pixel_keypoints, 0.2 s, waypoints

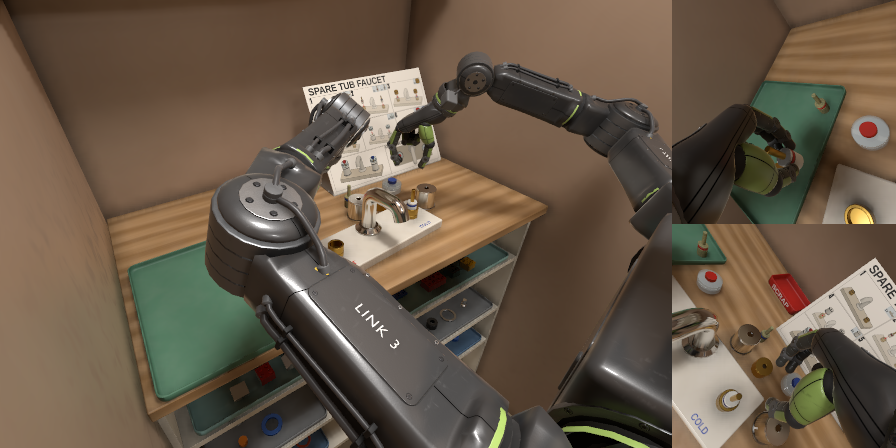R 171 -146 822, 2 82 57, -87 -26 41, 40, tips 15 19 124, 24 74 125, 6 75 125, -10 41 66, -22 39 59. L -87 -12 677, 2 82 57, 99 5 -9, 16, tips 16 -32 124, 24 -62 125, 7 -63 125, -10 -42 56, -21 -41 51. Base. Camera 505, -1 -82 -57

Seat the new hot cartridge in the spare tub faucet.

R578327500t500500500i500500500m500501500r500500500l500500500 L475398514484484513474484511t501487496i499506498m500507497r500500500l501500500 B500500500
